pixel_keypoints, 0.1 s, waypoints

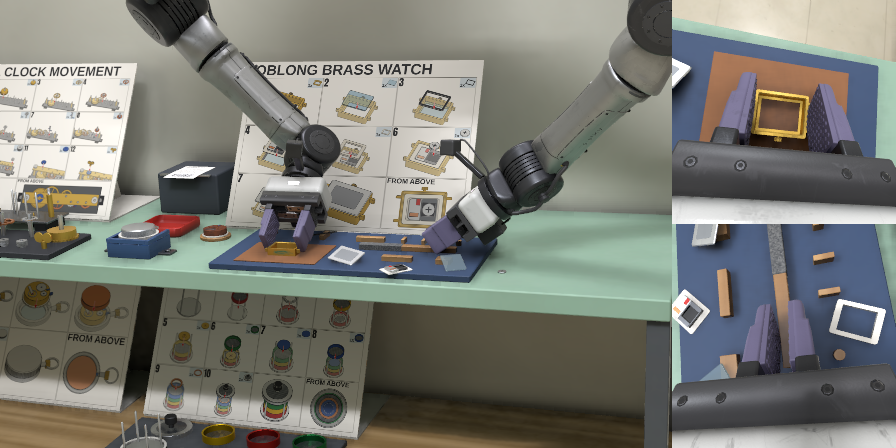R 151 20 1670, -73 53 42, 33 -25 91, 11. L -79 21 1699, -24 77 -59, -94 -4 33, 45. Base. Camera 1331, -5 -97 -25

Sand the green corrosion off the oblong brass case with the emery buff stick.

R663455499598523502601518496 L467431500431518499464520501 B500500500
